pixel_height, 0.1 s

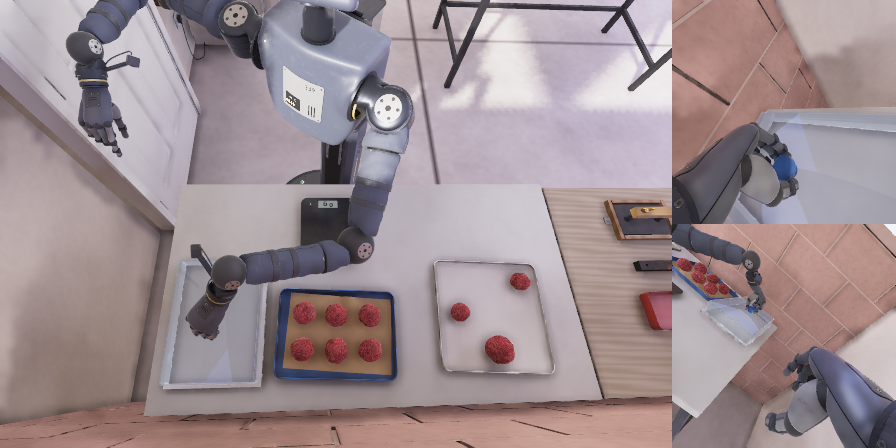R -525 780 549, 4 97 -25, 13 -26 -96, 39, tips 15 10 125, 15 84 126, 6 44 74, -10 40 66, -21 39 60. L -272 917 124, 0 100 1, 68 0 73, 25, tips 15 -23 125, 21 -64 126, 4 -64 125, -13 -57 122, -27 -61 109. Base. Camera 1001, 5 92 39, 100 -5 0

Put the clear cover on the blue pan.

R120142221500500500499t500500500i500500500m500500500r500500500l500500500 L210316086500500500483t501485497i500508498m500503499r500500500l500501500 B500500500
